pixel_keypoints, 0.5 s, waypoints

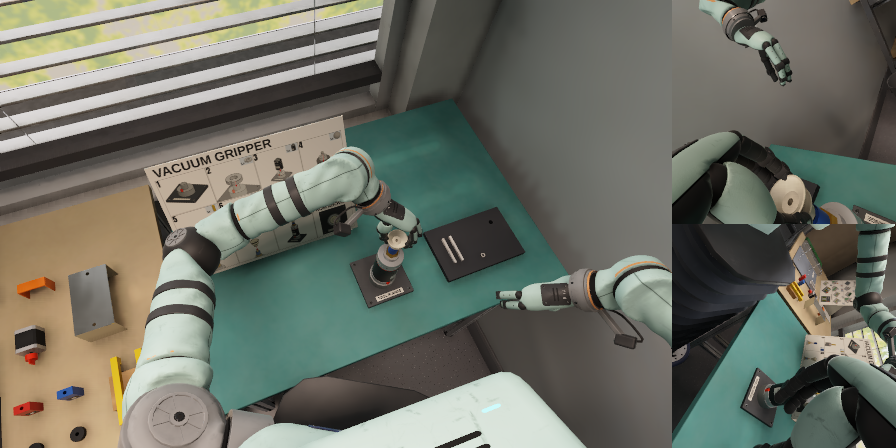R 331 137 737, 0 18 98, -100 3 -1, 40, tips 12 13 104, 18 65 106, 4 65 105. L 120 34 798, 4 53 84, -99 -11 12, 23, tips 12 -20 104, 17 -56 105, 3 -55 105. Base. Camera 953, 4 -44 -90

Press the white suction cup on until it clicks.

R716610501698610501663611501t500499500i500500500m500500500 L565474509552524506566527509t502487497i500510497m501505498 B500500500
